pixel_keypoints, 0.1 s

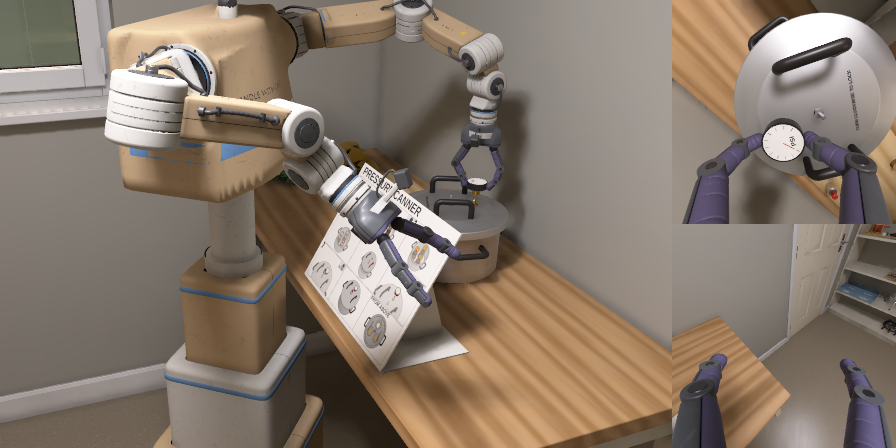R 144 69 1013, 75 66 -6, -40 38 -83, 126, tips 0 -75 146, 0 74 147. L 332 -98 1693, -1 91 40, -94 -15 30, 41, tips 0 29 145, 0 -29 146. Base. Camera 801, 1 -91 -40

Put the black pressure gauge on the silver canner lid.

R537488500t500500500i500500500 L644364501629435499648438502t500483495i500524493 B500500500
